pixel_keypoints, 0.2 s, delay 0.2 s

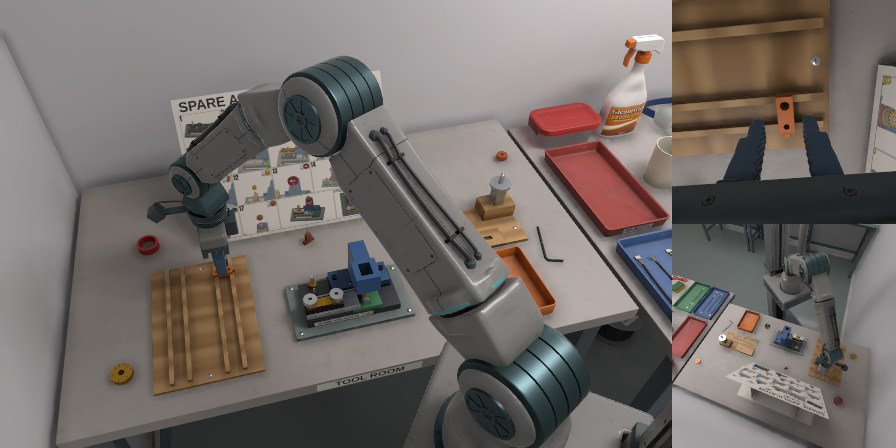R -221 70 1082, 2 69 72, -24 -70 68, 31. Base. Camera 1677, -2 -69 -72

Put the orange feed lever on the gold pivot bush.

R375500518387578517384549516 B500500500
